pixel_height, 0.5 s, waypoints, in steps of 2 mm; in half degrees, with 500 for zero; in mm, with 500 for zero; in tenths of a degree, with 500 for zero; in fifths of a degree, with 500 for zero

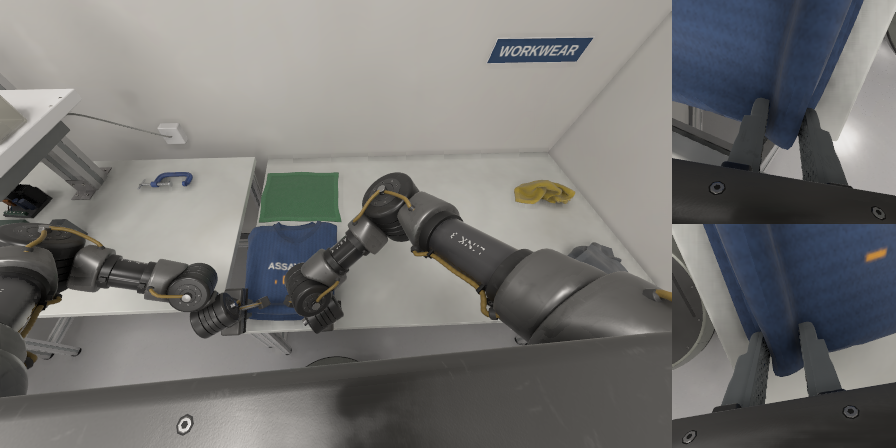R -33 738 219, -2 94 33, -4 -33 94, 25. L -261 738 210, -1 94 33, 4 33 -94, 25. Base. Head -5 55. Camera 1571, 0 82 57, 100 0 0

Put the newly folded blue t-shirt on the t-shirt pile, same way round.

R324312424489500499525 L243315424489500499525 B500500500 E501500
